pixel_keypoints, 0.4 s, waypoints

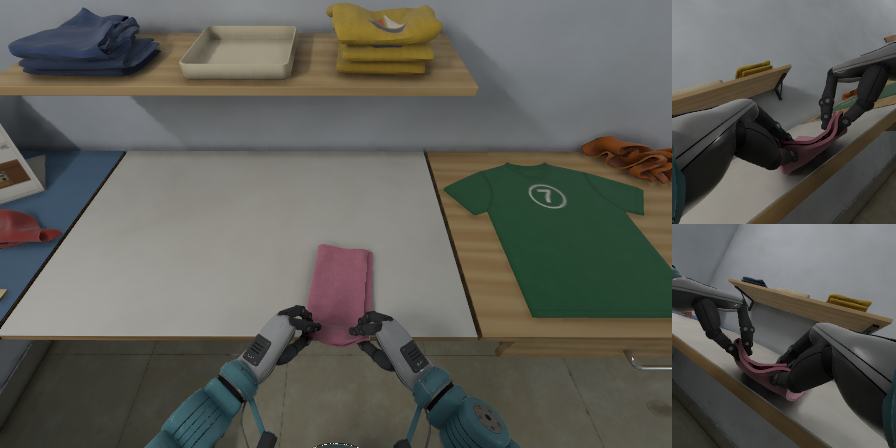R 39 196 560, -58 6 81, -20 -98 -8, 0, tips 15 35 125, 21 50 125, 2 48 126. L -44 189 566, 56 6 82, -22 97 8, 0, tips 15 -35 125, 22 -49 125, 2 -50 126. Base. Head 0 50. Camera 607, 0 -65 -76

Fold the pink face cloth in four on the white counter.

R575653487524650482521634487t503530487i498480490m503491495 L426642484474643482477628487t503470488i496519491m503510494 B500500500 E500499
